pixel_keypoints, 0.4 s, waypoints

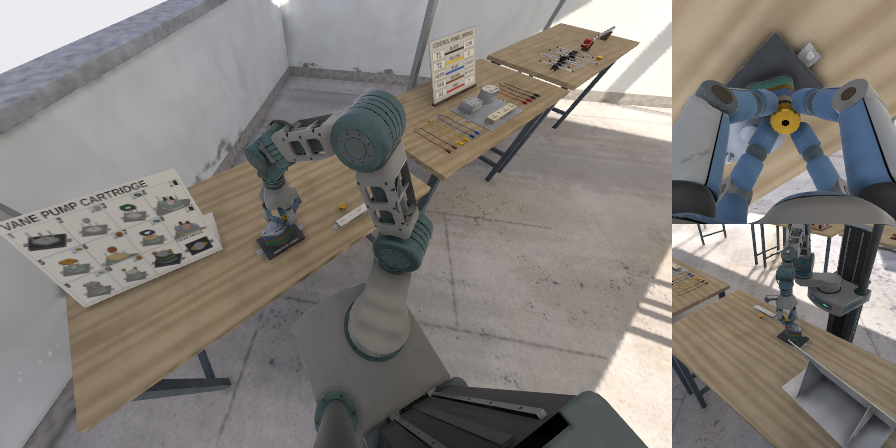R -170 -25 753, 0 56 83, 63 64 -44, 24, tips 0 -21 158, 22 0 158, 0 22 158, -20 0 158. Base. Camera 719, 0 -56 -83

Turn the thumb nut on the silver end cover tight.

R441451500450483497448493503t500515493i475500488m500475488r521500488 B500500500
